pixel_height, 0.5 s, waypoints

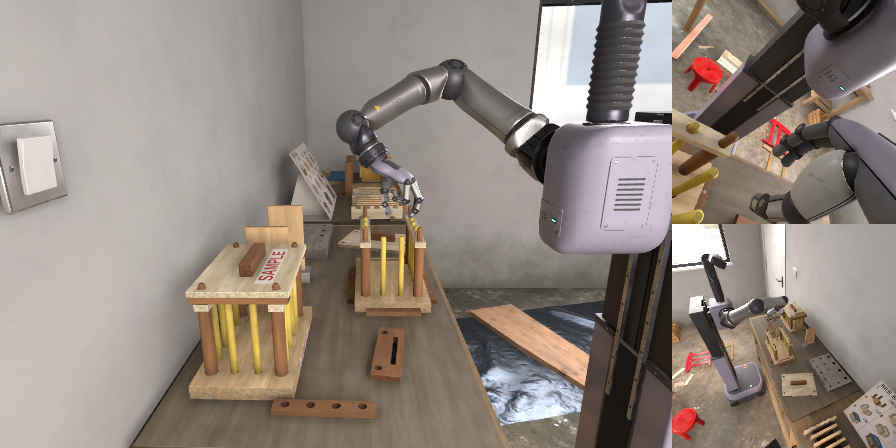R 131 235 890, 3 100 -1, 90 -3 -43, 38, tips 12 14 105, 20 64 105, 5 65 105, -8 34 55. Base. Camera 483, -1 28 96, 100 2 0

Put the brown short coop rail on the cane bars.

R372282157501573502499t500500500i500500500m500500500r500500500 B500500500
